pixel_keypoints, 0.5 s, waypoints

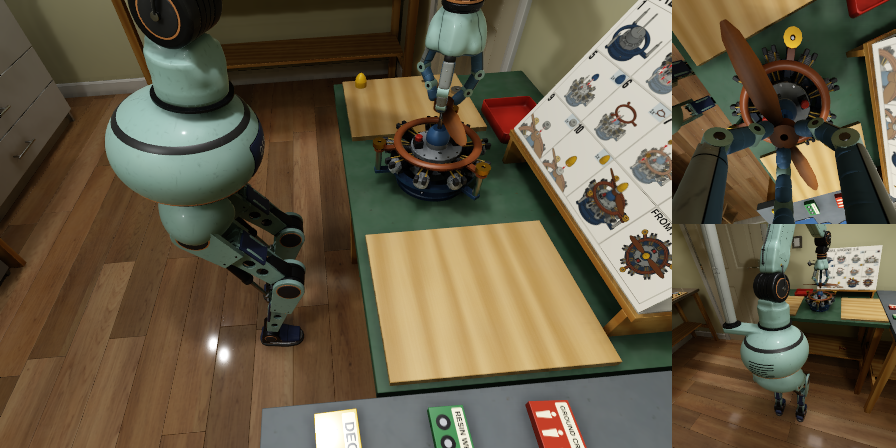R 191 -221 673, 4 67 74, 64 55 -53, 28, tips 0 -22 145, 19 11 146, -19 10 145. Base. Camera 1342, -4 -67 -74

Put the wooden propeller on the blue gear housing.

R619215510599315503613325515t500511495i482490491m519493491 B499500500
